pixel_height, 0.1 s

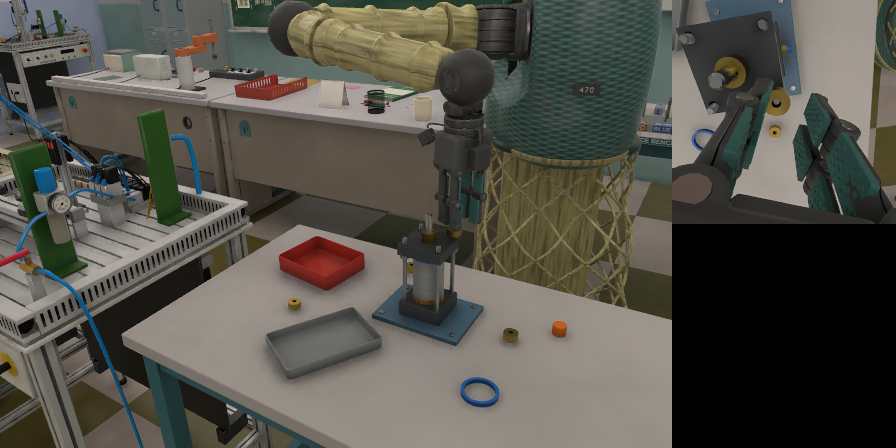R 194 407 887, 0 100 0, 87 0 50, 30. Base. Camera 607, -2 43 90, 100 5 0

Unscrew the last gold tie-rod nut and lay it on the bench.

R458213199500551500500 B500500500
